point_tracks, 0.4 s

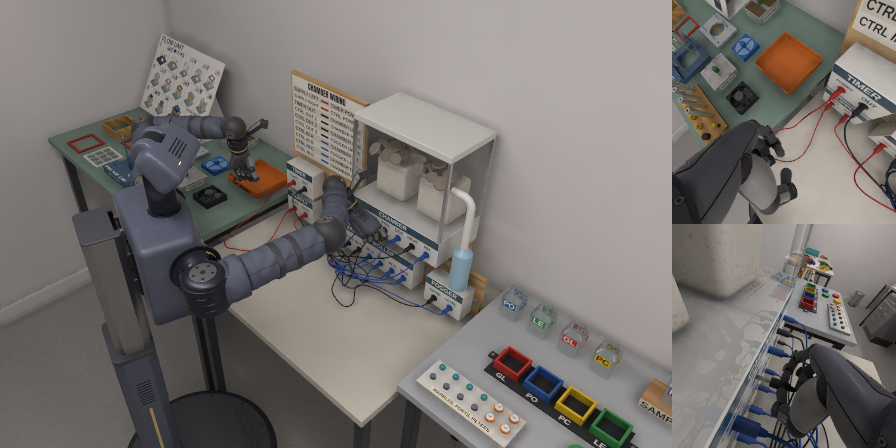R 125 46 1836, 26 60 75, 65 47 -60, 2, tips 20 35 106, 21 57 108, 7 45 62, -10 43 55, -22 42 51. L -269 -135 1939, 39 89 24, 42 6 -90, 9, tips 18 -30 106, 18 -64 108, 7 -44 74, -10 -40 66, -21 -39 60. Base. Camera 2133, 1 -79 -61
0: (366.3, 214.1, 1.745)
1: (372.4, 235.8, 1.842)
2: (377.1, 239.1, 1.829)
3: (0.020, 0.035, 0.106)
4: (0.021, 0.057, 0.108)
5: (0.007, 0.045, 0.062)
6: (-0.010, 0.043, 0.055)
7: (-0.022, 0.042, 0.051)
10: (238.8, 149.3, 1.910)
11: (255.4, 182.5, 1.926)
12: (252.9, 182.5, 1.952)
13: (0.018, -0.030, 0.106)
14: (0.018, -0.064, 0.108)
15: (0.007, -0.044, 0.074)
16: (-0.010, -0.040, 0.066)
17: (-0.021, -0.039, 0.060)
base: (0.000, 0.000, 0.000)

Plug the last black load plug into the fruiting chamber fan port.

0: (366.2, 213.7, 1.744)
1: (372.6, 235.4, 1.841)
2: (377.0, 238.5, 1.829)
3: (0.024, 0.055, 0.094)
4: (0.023, 0.039, 0.095)
7: (-0.022, 0.041, 0.050)
10: (238.7, 149.2, 1.910)
11: (255.3, 182.4, 1.926)
12: (252.8, 182.4, 1.952)
14: (0.018, -0.063, 0.108)
15: (0.006, -0.043, 0.074)
17: (-0.021, -0.039, 0.059)
